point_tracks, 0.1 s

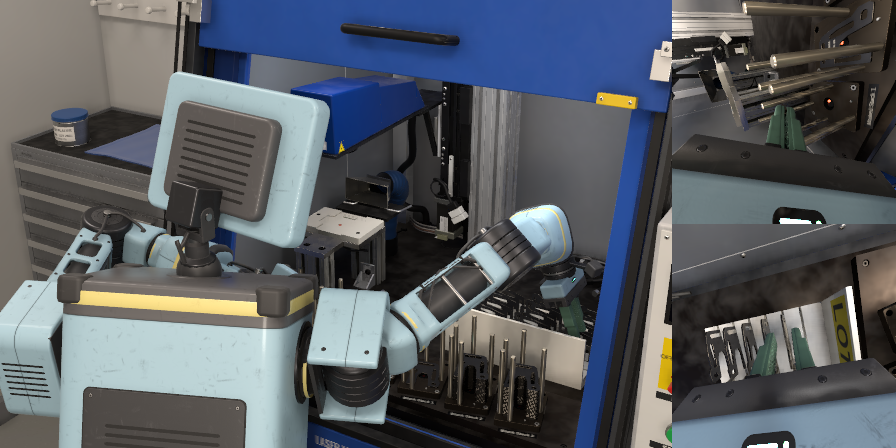R 484 212 1940, 32 93 20, -54 35 -76, 22. L -73 147 1973, 41 10 91, -46 88 11, 2. Base. Camera 1083, -2 -91 -41
0: (559.6, 273.7, 1.915)
1: (579.3, 323.8, 1.956)
2: (571.9, 333.0, 1.924)
10: (271.7, 292.7, 1.864)
11: (296.9, 299.5, 1.974)
12: (301.9, 290.0, 1.972)
base: (0.000, 0.000, 0.000)

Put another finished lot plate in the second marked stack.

0: (562.7, 284.9, 1.920)
1: (582.3, 334.6, 1.961)
2: (574.9, 343.9, 1.929)
10: (272.9, 317.1, 1.885)
11: (299.4, 317.9, 1.995)
12: (302.3, 308.7, 1.992)
